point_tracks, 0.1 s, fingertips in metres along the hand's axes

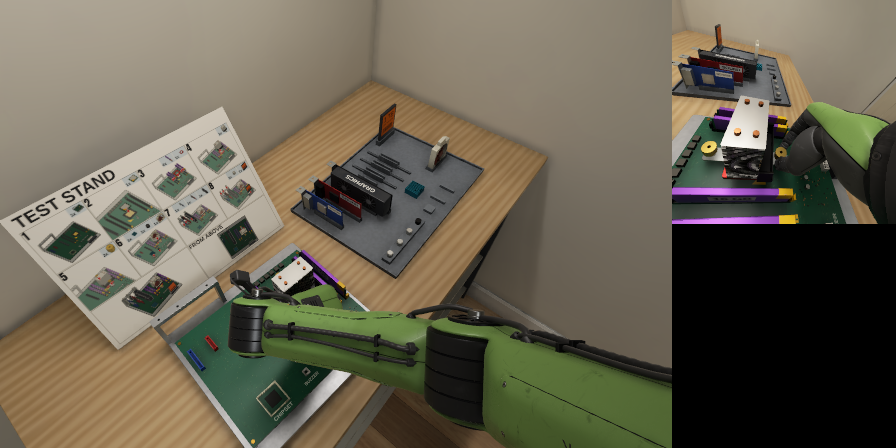R -42 162 733, -10 39 92, 90 -35 25, 4, tips 13 33 125, 16 60 125, 6 45 70, -10 41 63. Base. Camera 730, 0 -63 -78
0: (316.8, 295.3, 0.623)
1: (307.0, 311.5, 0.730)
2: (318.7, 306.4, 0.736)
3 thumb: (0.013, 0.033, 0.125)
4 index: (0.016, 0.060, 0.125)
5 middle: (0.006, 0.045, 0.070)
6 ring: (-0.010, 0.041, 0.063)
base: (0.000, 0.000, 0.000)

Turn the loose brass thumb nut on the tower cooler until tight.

0: (316.2, 294.7, 0.624)
1: (305.2, 311.5, 0.731)
2: (319.3, 305.4, 0.738)
3 thumb: (0.016, 0.029, 0.124)
4 index: (0.015, 0.066, 0.125)
5 middle: (0.006, 0.045, 0.069)
